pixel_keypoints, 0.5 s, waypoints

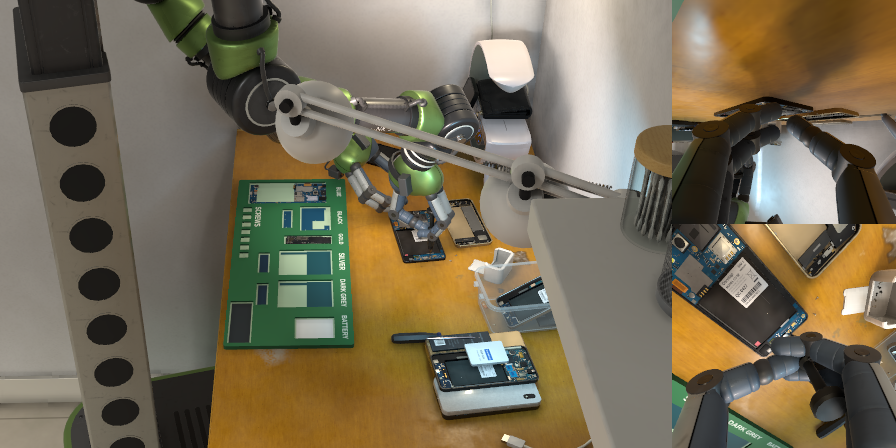R 144 20 1700, 15 86 49, 86 13 -49, 0, tips 0 4 125, 12 -1 128, -12 4 128. L 106 -42 1817, 64 76 -8, 65 -50 57, 4, tips 0 11 146, 12 -10 146, -12 -10 147. Base. Camera 1054, 0 -81 -58

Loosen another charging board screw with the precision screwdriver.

R583445479584532486592522498t500514487i500486490m500489493 L515387501563458502553470500t500501500i500498501m500500500 B500500500
